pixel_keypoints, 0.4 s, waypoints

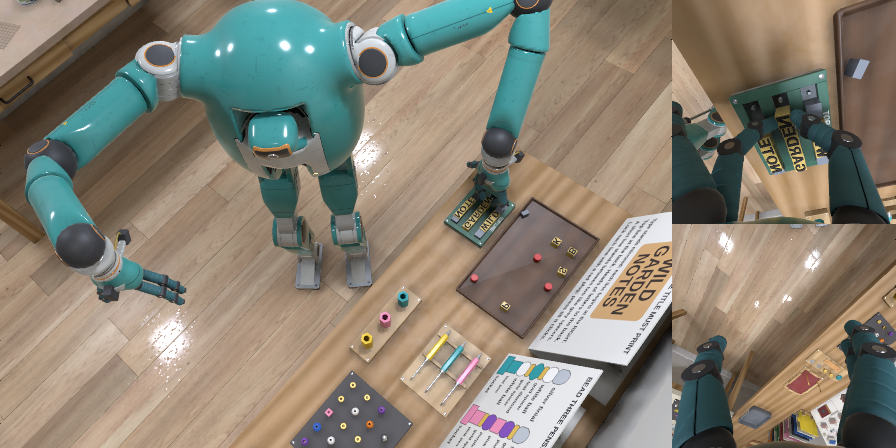R -373 139 1133, 12 45 89, 99 -5 -11, 126, tips 0 -75 146, 12 74 147, -12 74 147. L 386 -66 1471, 15 48 87, 48 73 -48, 57, tips 0 15 146, 12 -104 128, -12 -13 147. Base. Camera 1361, -12 -44 -89

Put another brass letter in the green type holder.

R279571500 L656420500662478499642442501t500504499i500500501m500496500 B500500500
